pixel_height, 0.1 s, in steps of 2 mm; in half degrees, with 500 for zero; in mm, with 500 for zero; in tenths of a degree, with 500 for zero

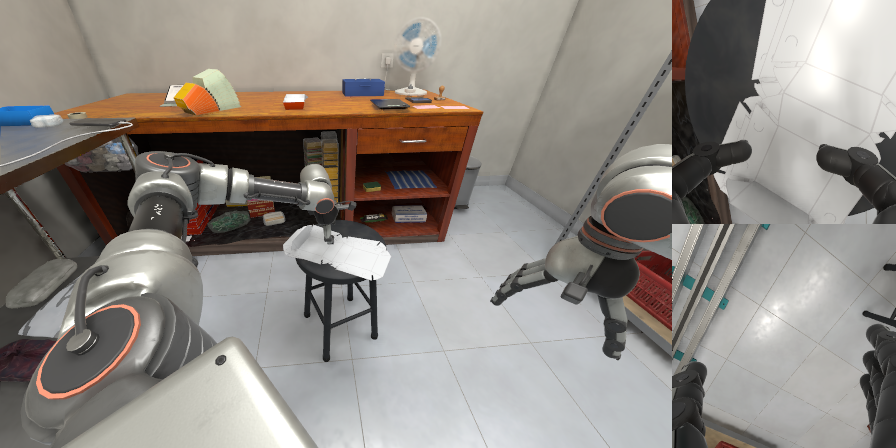R 347 359 263, 0 100 0, -69 0 72, 126, tips 0 -75 145, 23 74 147, 0 74 147, -23 74 147. L -10 527 727, 20 93 29, -9 32 -95, 48, tips 0 34 129, 23 -102 129, 0 -32 131, -23 -100 132. Base. Camera 1091, 0 56 83, 100 0 0

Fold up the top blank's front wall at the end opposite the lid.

R551315366 L341234280499541515501t500501500i500500500m500500500r500497496 B500500500
